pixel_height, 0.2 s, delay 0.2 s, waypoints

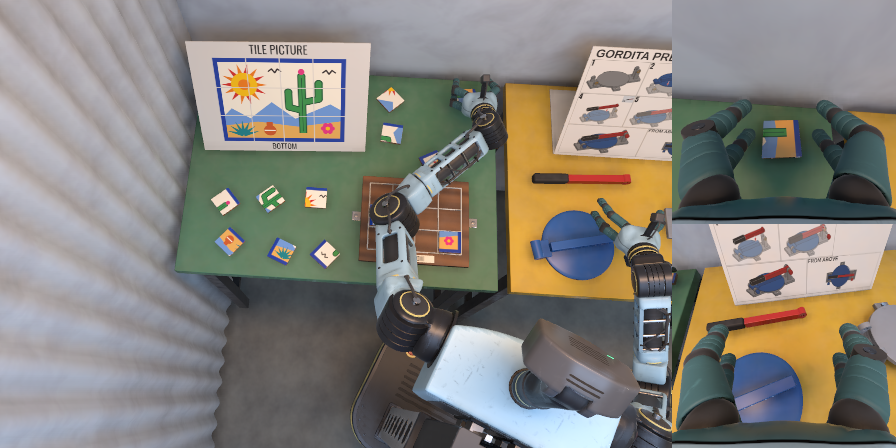R 674 1230 389, 18 57 80, 98 0 -21, 112, tips 19 -66 131, 19 66 131, -19 66 131, -19 -66 131. L 361 1313 763, 0 56 83, 100 0 1, 67, tips 19 42 131, 19 -41 131, -19 -42 131, -19 42 131. Base. Camera 1368, 0 96 29, 100 0 0

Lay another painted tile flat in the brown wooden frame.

R626214137500500500500t500500500i500500500m500500500r500500500 L470089043501496501500t500500500i500500500m500500500r500500500 B500500500
